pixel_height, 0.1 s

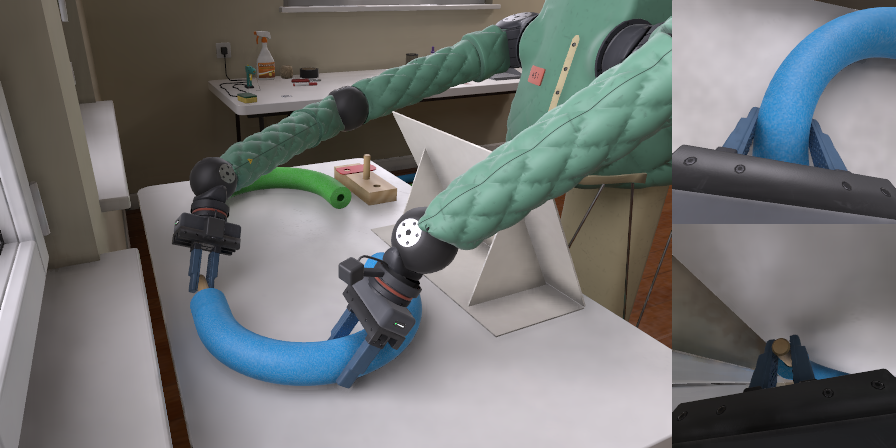R -232 469 740, 0 66 -75, 84 41 35, 16. L 5 471 549, -54 82 -19, -31 1 95, 57. Base. Camera 497, 0 43 90, 100 0 0

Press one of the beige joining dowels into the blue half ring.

R202289028500500500484 L338361026500500500490
